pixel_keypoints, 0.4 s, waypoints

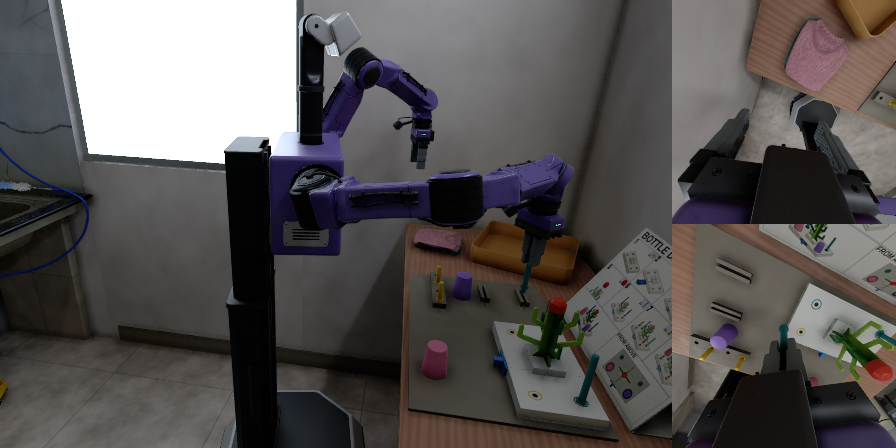R 466 85 1024, -4 93 37, 42 35 -84, 11. L 294 -223 1541, -3 93 37, 3 37 -93, 94. Base. Camera 639, 3 -93 -37

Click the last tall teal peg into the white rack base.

R733528449717596447724603455 L583356500 B500500500
